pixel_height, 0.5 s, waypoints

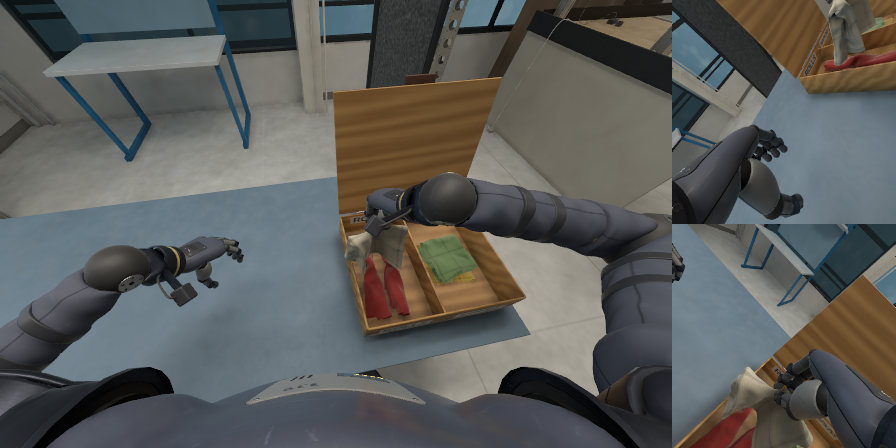R 95 429 298, 0 100 0, -43 0 90, 0, tips 17 45 123, 23 57 126, 4 51 124, -13 48 121, -28 50 110. L -270 514 229, 0 100 0, -47 0 -88, 62, tips 15 -8 124, 21 -85 125, 4 -86 125, -13 -86 122, -27 -89 109. Base. Head 0 54. Camera 716, 0 81 58, 100 0 0

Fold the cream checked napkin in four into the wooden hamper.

R375226288t501520491i497484494m500495497r500500500l500500500 L225270203500500500501t500500500i500500500m500500500r500500500l500501500 B500500401 E500500
